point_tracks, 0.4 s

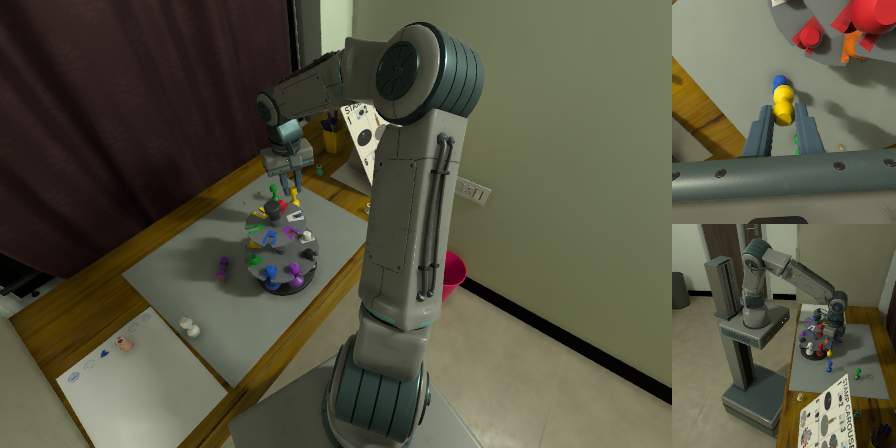R -110 -89 784, 1 66 75, -90 33 -28, 21. Base. Camera 697, 0 -66 -75
0: (285.2, 147.6, 0.694)
1: (298.8, 185.3, 0.790)
2: (283.7, 190.1, 0.778)
base: (0.000, 0.000, 0.000)

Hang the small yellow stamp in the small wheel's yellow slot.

0: (235.9, 143.5, 0.615)
1: (255.4, 184.6, 0.714)
2: (242.6, 192.5, 0.697)
